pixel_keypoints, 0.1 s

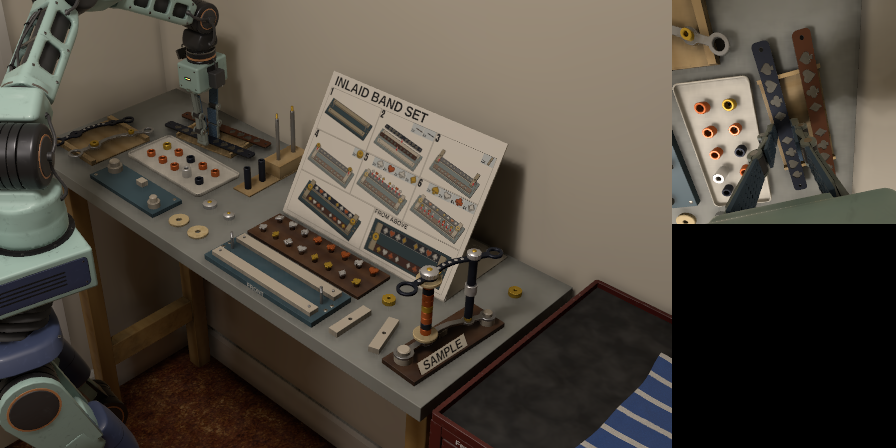R -288 -206 2196, 1 82 57, 58 -46 67, 25. Base. Camera 1093, 0 -83 -56

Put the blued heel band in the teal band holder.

R368285497367361498377353496 B500500500
